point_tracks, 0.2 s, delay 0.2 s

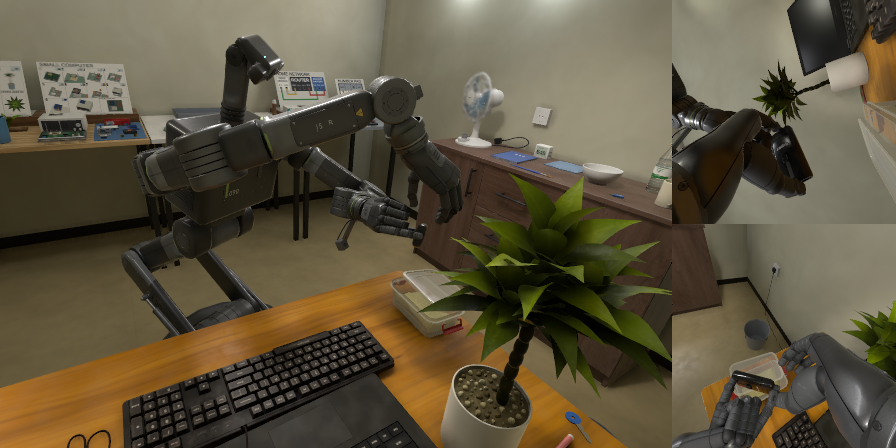R 176 -35 696, -5 70 71, 91 32 -26, 38, tips 15 20 125, 21 73 126, 4 74 125, -13 74 122, -28 76 110. L 171 22 768, 92 30 -25, 27 -2 96, 56, tips 15 2 125, 15 -94 126, 6 -45 63, -10 -43 56, -22 -42 51. Base. Camera 535, 6 -90 -43
0: (443.7, 151.7, 0.610)
1: (412.6, 199.9, 0.703)
2: (442.3, 209.4, 0.688)
3: (0.015, 0.020, 0.125)
4: (0.021, 0.073, 0.126)
5: (0.004, 0.074, 0.125)
6: (-0.013, 0.074, 0.122)
7: (-0.028, 0.076, 0.110)
10: (362.7, 216.5, 0.798)
11: (417.1, 232.4, 0.805)
12: (415.2, 234.0, 0.732)
13: (0.015, 0.002, 0.125)
14: (0.015, -0.094, 0.126)
15: (0.006, -0.045, 0.063)
16: (-0.010, -0.043, 0.056)
17: (-0.022, -0.042, 0.051)
base: (0.000, 0.000, 0.000)

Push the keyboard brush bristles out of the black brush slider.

0: (444.2, 151.8, 0.611)
1: (413.1, 199.9, 0.703)
2: (442.8, 209.4, 0.688)
4: (0.022, 0.073, 0.126)
5: (0.004, 0.073, 0.125)
10: (363.0, 216.4, 0.800)
11: (417.1, 232.5, 0.799)
12: (415.6, 233.7, 0.740)
13: (0.015, -0.020, 0.126)
14: (0.016, -0.073, 0.127)
17: (-0.022, -0.042, 0.050)
